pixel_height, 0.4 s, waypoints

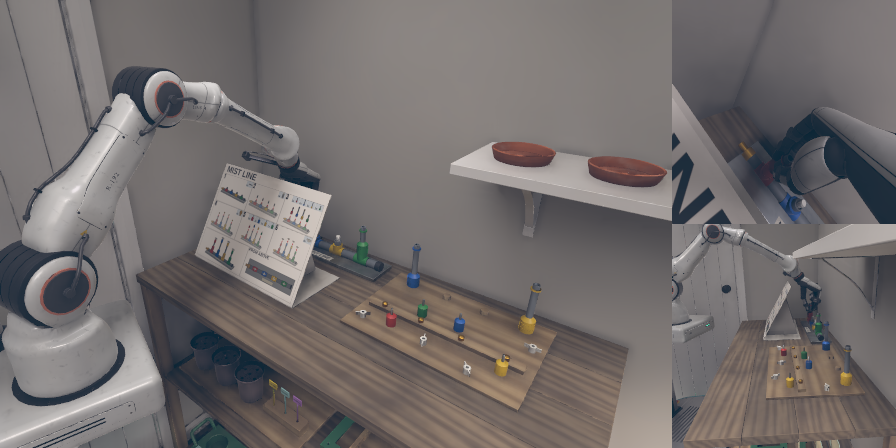R -127 528 1254, -1 100 1, 31 0 95, 5, tips 21 53 177, 34 80 178, 9 78 178, -14 57 87, -30 57 78. Base. Camera 639, 1 41 91, 100 -2 0

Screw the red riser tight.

R293210110499534499495t502514495i498494498m500495497r500501495l500502495 B500500500
